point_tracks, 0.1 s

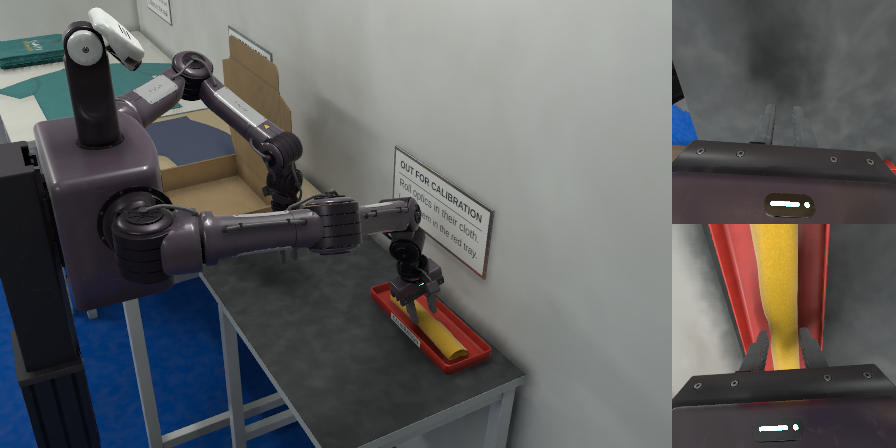R 197 199 1630, 23 77 60, -85 46 -26, 39. L -117 78 1767, 0 86 51, 89 -24 40, 21. Base. Camera 1049, 0 -86 -51
0: (413.5, 272.8, 1.558)
1: (432.9, 305.1, 1.637)
2: (411.6, 317.8, 1.622)
10: (285.2, 212.3, 1.706)
11: (294.7, 252.8, 1.775)
12: (279.4, 257.0, 1.759)
base: (0.000, 0.000, 0.000)

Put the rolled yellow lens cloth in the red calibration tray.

0: (407.5, 262.5, 1.534)
1: (427.3, 295.9, 1.613)
2: (405.6, 308.6, 1.598)
10: (285.0, 212.3, 1.706)
11: (294.5, 252.8, 1.775)
12: (279.3, 257.0, 1.759)
